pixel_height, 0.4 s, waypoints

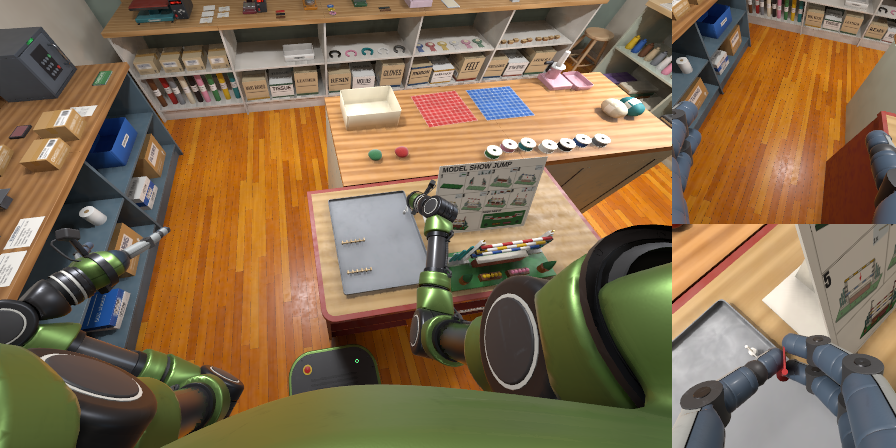R 327 794 564, 37 79 50, 83 -3 -56, 0, tips 0 -7 145, 12 7 146, -12 6 146. L -455 495 252, -27 58 77, 95 0 33, 126, tips 0 75 145, 12 -74 147, -12 -74 147. Base. Camera 954, 0 86 51, 100 0 0

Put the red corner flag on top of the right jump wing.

R468208194501490496500t500508496i500492496m500491496 L126241458500500500500 B500500500
